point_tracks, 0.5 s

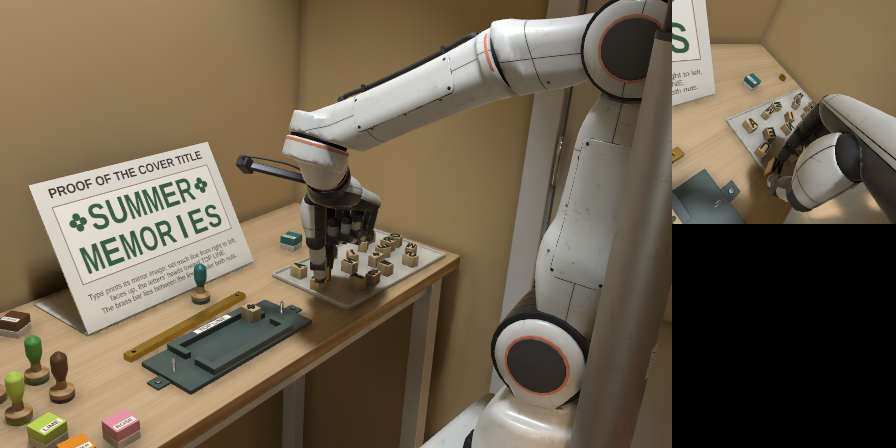R -19 69 1164, -5 91 41, 28 -38 88, 9, tips 22 45 176, 22 87 178, 9 64 89, -14 61 80, -31 59 72. Base. Camera 571, 5 -93 -37
0: (327.2, 197.5, 1.114)
1: (321.1, 268.1, 1.151)
2: (326.4, 260.4, 1.177)
3: (0.022, 0.045, 0.176)
4: (0.022, 0.087, 0.178)
5: (0.009, 0.064, 0.089)
6: (-0.014, 0.061, 0.080)
7: (-0.031, 0.059, 0.072)
base: (0.000, 0.000, 0.000)

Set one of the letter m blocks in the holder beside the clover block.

0: (297.8, 207.9, 1.072)
1: (292.7, 279.1, 1.114)
2: (304.1, 276.7, 1.123)
3: (0.022, 0.054, 0.174)
4: (0.023, 0.079, 0.176)
5: (0.009, 0.063, 0.089)
6: (-0.015, 0.061, 0.079)
7: (-0.030, 0.059, 0.072)
